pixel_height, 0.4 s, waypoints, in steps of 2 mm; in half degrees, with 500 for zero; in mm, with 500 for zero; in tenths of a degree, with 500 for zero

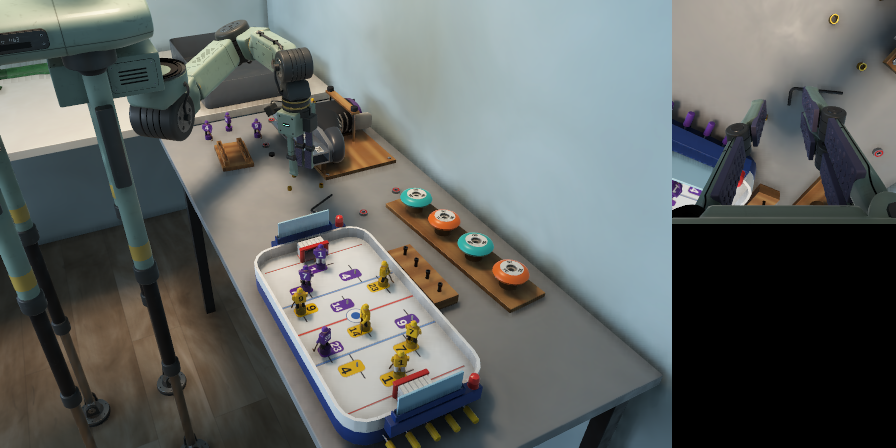R -88 708 1229, 1 100 -1, 51 0 86, 34. Base. Camera 1608, 0 59 81, 100 0 0

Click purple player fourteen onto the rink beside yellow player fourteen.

R283139444501516500500 B500500500
